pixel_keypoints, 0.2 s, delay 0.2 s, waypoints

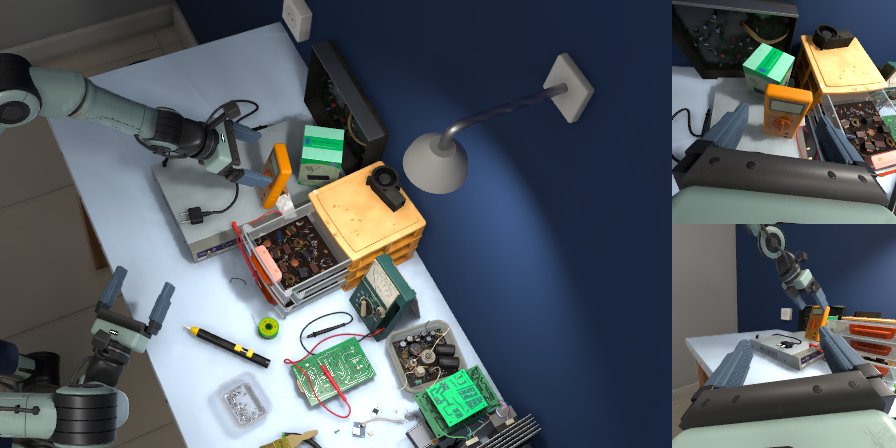R -356 107 1693, 36 -90 26, 91 27 -31, 94. L -151 -126 1769, 69 19 70, 23 86 -46, 94. Camera 1654, 12 -49 -86

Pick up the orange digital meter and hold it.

L392390518444448518432377517
